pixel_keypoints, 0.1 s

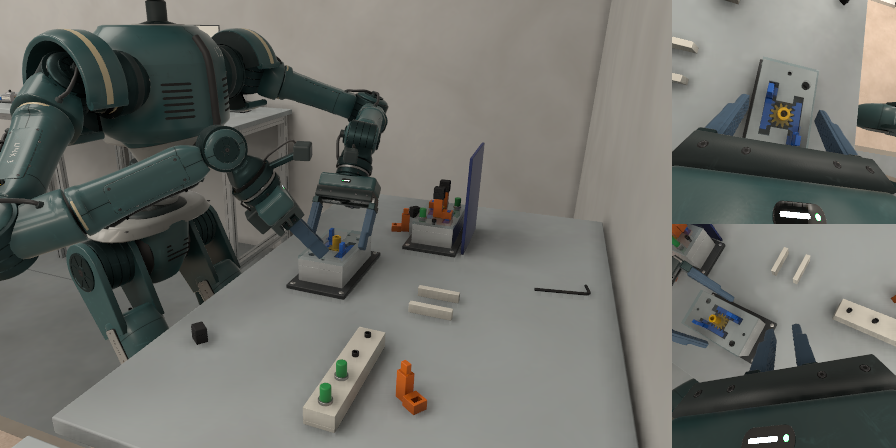R -30 33 825, 62 66 43, 27 34 -90, 24. L 1 27 983, -24 94 -26, -92 -14 36, 93. Base. Camera 438, 1 -94 -35

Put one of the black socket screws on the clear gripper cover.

R429452497477524498484540498 L514431500471513501529527499 B500500500
